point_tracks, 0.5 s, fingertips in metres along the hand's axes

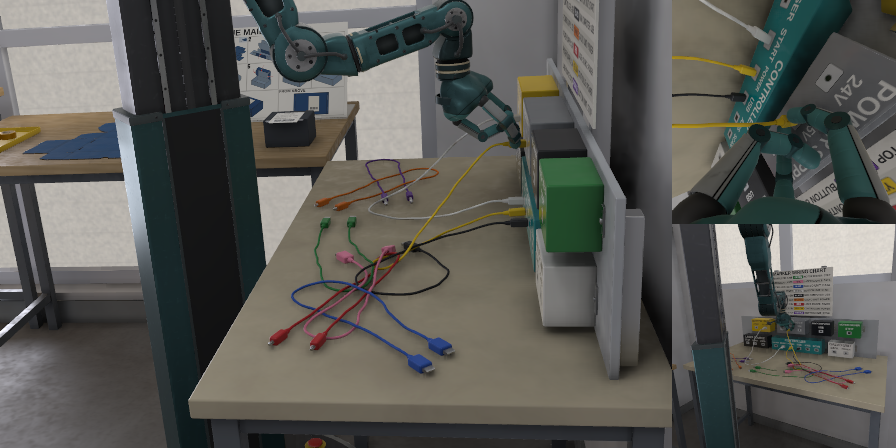R 306 -141 1514, 70 70 13, 70 -63 -34, 21, tips 0 30 106, 11 6 149, -12 7 149. Base. Camera 554, -7 -94 -33
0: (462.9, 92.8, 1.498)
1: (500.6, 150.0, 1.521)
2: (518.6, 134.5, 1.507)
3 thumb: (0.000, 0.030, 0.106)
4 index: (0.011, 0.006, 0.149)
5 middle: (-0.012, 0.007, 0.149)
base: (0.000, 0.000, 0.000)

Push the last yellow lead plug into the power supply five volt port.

0: (463.5, 92.4, 1.498)
1: (497.9, 152.6, 1.523)
2: (522.9, 131.0, 1.504)
4 index: (0.022, 0.013, 0.145)
5 middle: (-0.023, 0.013, 0.146)
